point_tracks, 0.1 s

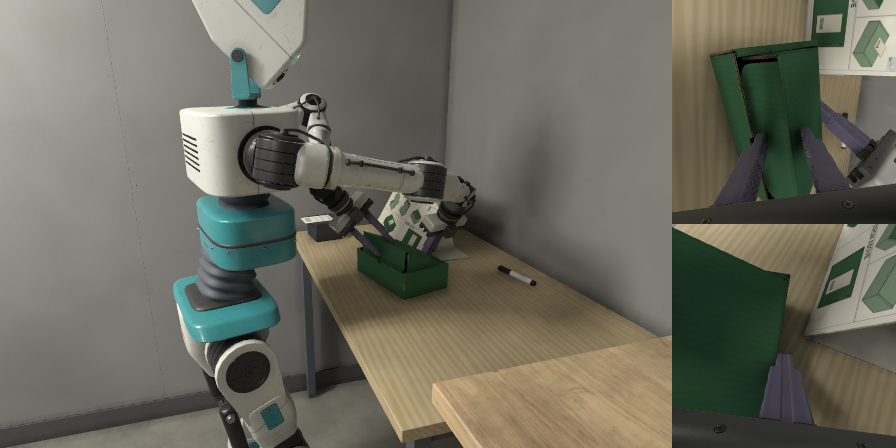R 274 92 1367, -24 68 69, 87 -16 46, 0. L 136 61 1299, 67 64 38, 64 -76 16, 45. Base. Camera 1342, -2 -96 -29
0: (439.5, 226.6, 1.284)
1: (421.3, 253.5, 1.362)
2: (426.3, 252.2, 1.372)
10: (354.8, 217.4, 1.254)
11: (388.3, 235.4, 1.304)
12: (374.6, 252.3, 1.294)
base: (0.000, 0.000, 0.000)

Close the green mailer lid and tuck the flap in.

0: (439.4, 226.7, 1.284)
1: (421.0, 253.6, 1.363)
2: (426.1, 252.4, 1.372)
10: (357.1, 215.9, 1.258)
11: (389.6, 235.9, 1.308)
12: (374.4, 252.6, 1.296)
